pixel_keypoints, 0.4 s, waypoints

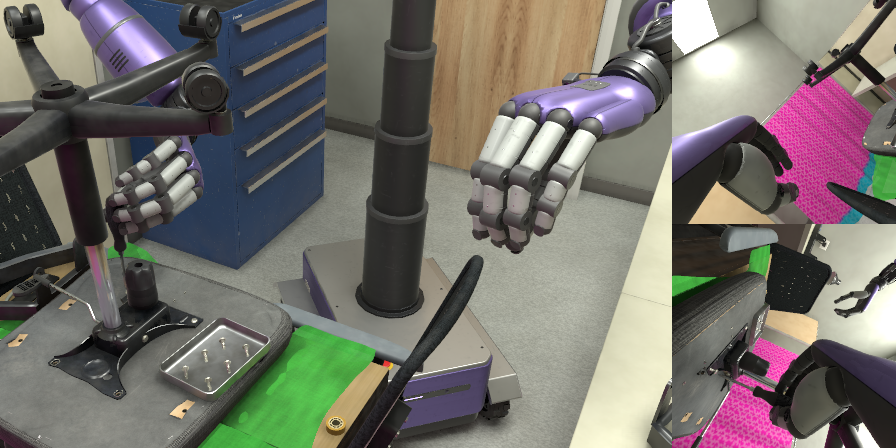R -391 -14 1341, -62 56 -54, 76 27 -59, 26, tips 26 55 217, 37 106 219, 7 109 219, -22 103 212, -48 107 191. L 214 5 934, -36 93 6, 72 24 65, 30, tips 26 -54 218, 37 -110 219, 7 -110 219, -22 -111 213, -48 -115 191. Camera 1605, 2 -86 -52

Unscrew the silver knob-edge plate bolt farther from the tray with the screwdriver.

R345444483284482497290491499t503528491i499481494m501496499r501497499l500501500 L703373499679513501654496497t500500500i500500500m500500500r500500500l500499500
